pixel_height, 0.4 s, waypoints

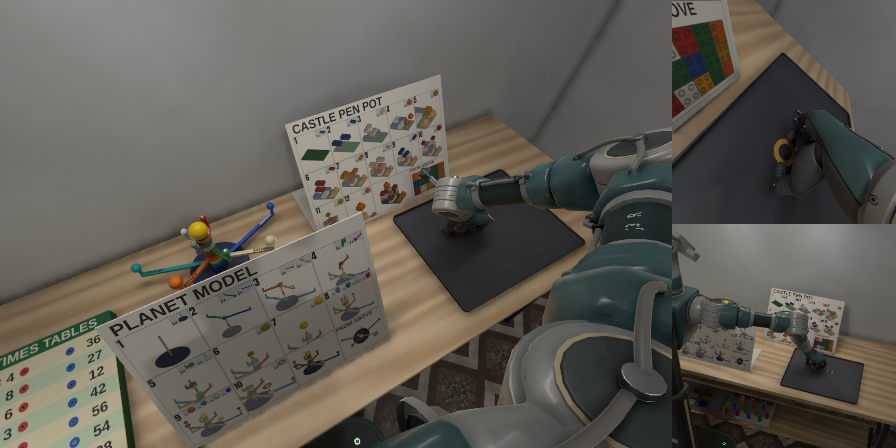R 325 706 496, 1 100 -1, 88 0 47, 22, tips 17 21 106, 17 72 107, 6 43 67, -10 40 60, -21 40 54. Base. Head -26 54. Camera 706, 0 81 59, 100 0 0

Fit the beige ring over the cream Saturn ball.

R459225012500500500485t500503499i500497499m500501498r500501498l500501499 B500500500
